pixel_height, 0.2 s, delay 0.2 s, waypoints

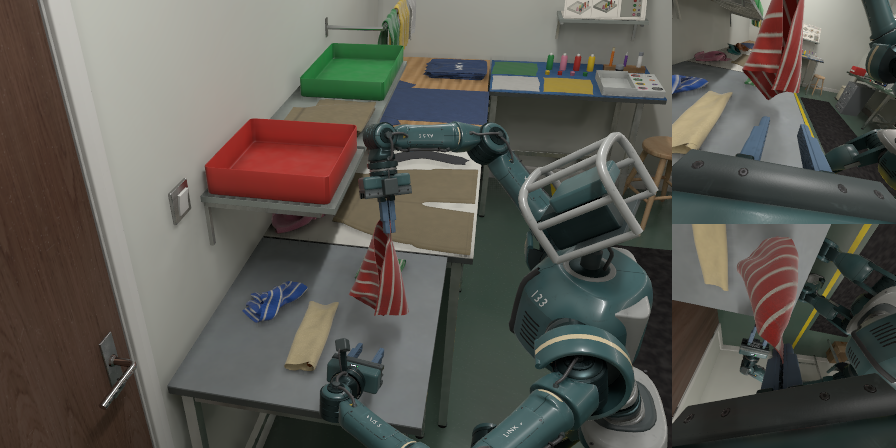R 104 731 1216, 9 90 -43, 96 4 28, 2. L 51 950 1046, 36 21 91, 93 0 -37, 40. Base. Camera 1095, -1 51 86, 100 3 0

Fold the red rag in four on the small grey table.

R389229361505485499498 L367349144501508500500 B500500500
